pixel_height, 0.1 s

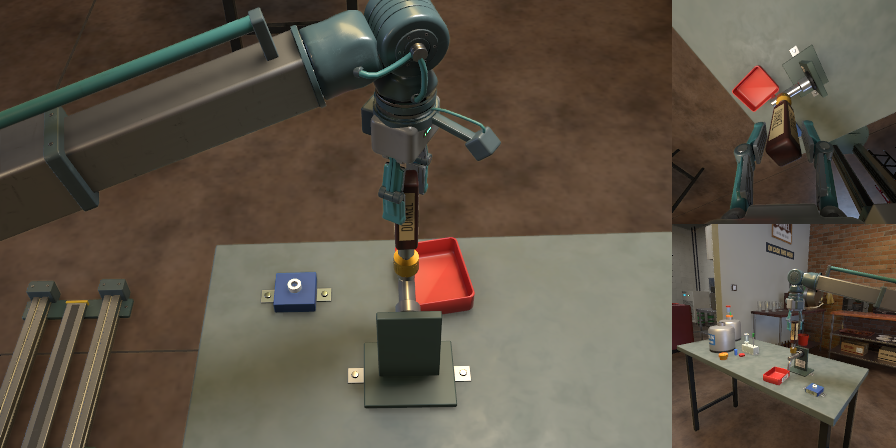R 39 660 671, 0 100 0, -51 0 -86, 45. Base. Camera 919, -5 72 69, 100 7 0

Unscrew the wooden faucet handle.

R405195259500567500500 B500500500
